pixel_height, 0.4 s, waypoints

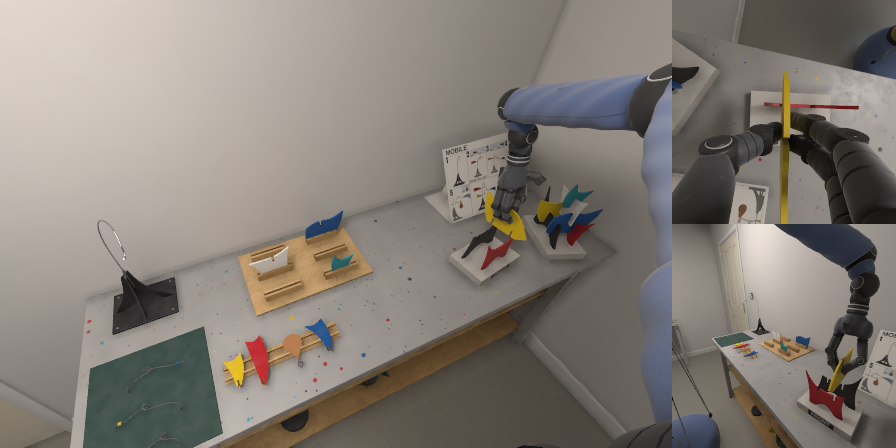R 557 714 791, 9 97 -24, -85 -5 -53, 0, tips 0 -11 176, 15 11 178, -15 12 178. Base. Head -15 43. Camera 922, 0 69 73, 100 1 0

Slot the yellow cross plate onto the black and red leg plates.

R506217196501500499500t500521490i500482492m500484493 B500501500 E502500
